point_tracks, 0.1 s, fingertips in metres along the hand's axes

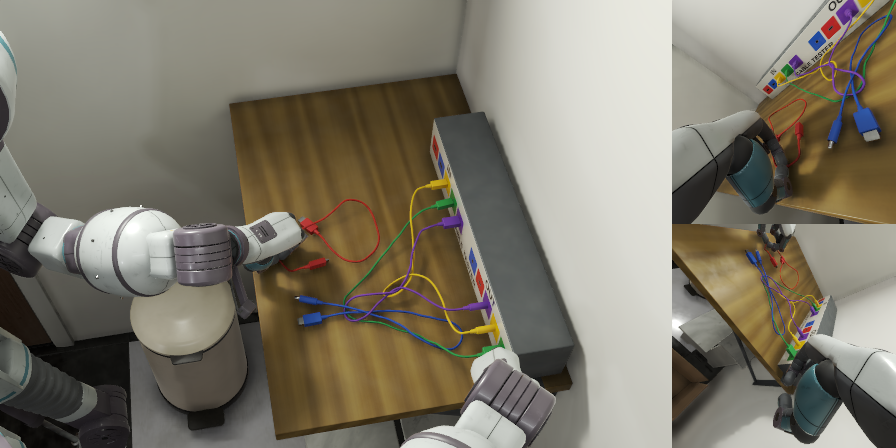R 262 271 1174, 47 59 66, -17 -67 72, 5, tips 24 40 133, 26 77 135, 9 54 93. L -104 55 1441, -5 29 95, -76 61 -22, 0, tips 24 -48 134, 28 -65 136, 9 -56 78. Base. Camera 1205, -1 -59 -81
0: (489.7, 373.2, 1.096)
1: (521.7, 420.1, 1.166)
2: (516.0, 405.5, 1.183)
3 thumb: (0.024, 0.040, 0.133)
4 index: (0.026, 0.077, 0.135)
5 middle: (0.009, 0.054, 0.093)
10: (273.9, 235.3, 1.327)
11: (271.1, 257.9, 1.439)
12: (280.0, 250.9, 1.443)
13 thumb: (0.024, -0.048, 0.134)
14 index: (0.028, -0.065, 0.136)
15 middle: (0.009, -0.056, 0.078)
base: (0.000, 0.000, 0.000)

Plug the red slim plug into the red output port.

0: (489.9, 372.8, 1.095)
1: (522.0, 419.7, 1.165)
2: (516.2, 405.2, 1.183)
10: (278.0, 220.3, 1.341)
11: (268.0, 253.7, 1.444)
12: (277.1, 247.6, 1.452)
13 thumb: (0.025, -0.057, 0.130)
14 index: (0.029, -0.057, 0.132)
